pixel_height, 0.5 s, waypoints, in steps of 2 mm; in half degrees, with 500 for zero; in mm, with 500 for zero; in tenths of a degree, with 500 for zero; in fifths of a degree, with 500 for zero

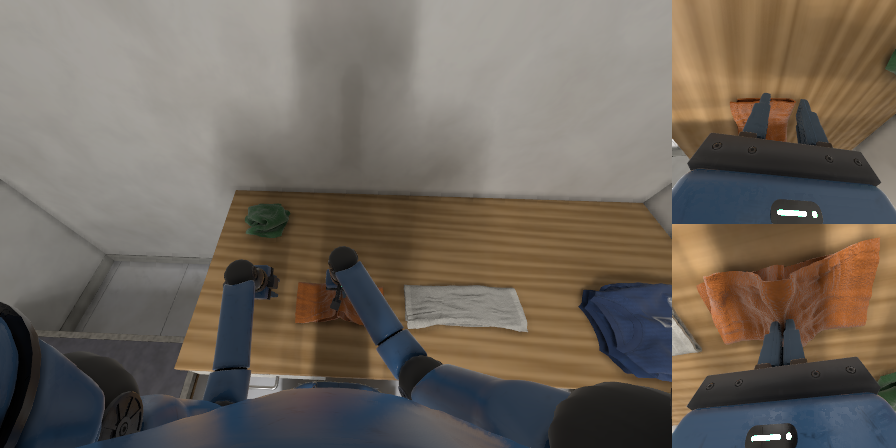R 19 854 335, 0 100 1, -100 0 4, 8. L -205 847 348, 16 96 24, 3 -24 97, 38. Base. Head 3 54. Camera 1758, 0 81 58, 100 0 0

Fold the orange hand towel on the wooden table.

R338283487500500500498 L273287456 E500500
